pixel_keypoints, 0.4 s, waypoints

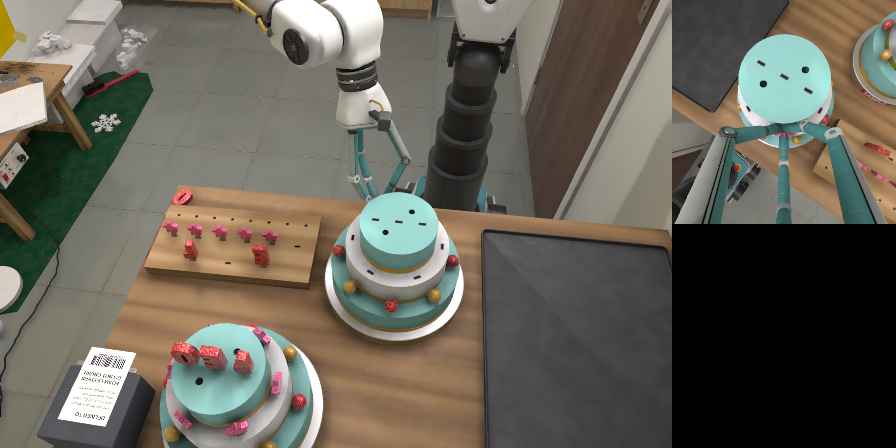R 73 -41 857, 19 82 54, -97 6 24, 3, tips 0 -7 199, 5 1 199, -10 5 199. Base. Camera 1638, -4 -61 -79

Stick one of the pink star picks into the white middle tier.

R530367503546462503536463501t500497499i500501498m503498498 B500500500
